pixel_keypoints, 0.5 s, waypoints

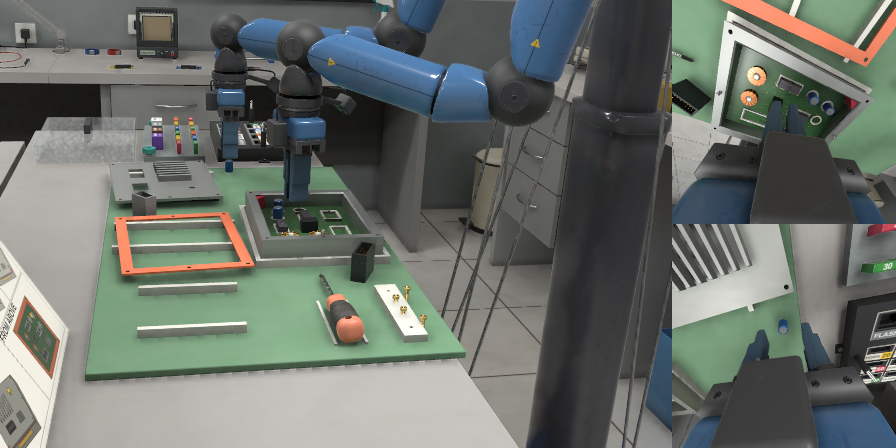R -211 -149 1643, -5 94 34, -20 -34 92, 48. L -62 -50 1294, -5 94 33, -44 -32 84, 10. Base. Camera 1342, 5 -94 -34

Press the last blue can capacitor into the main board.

R394296500 L513364424487478429531493422 B500500500
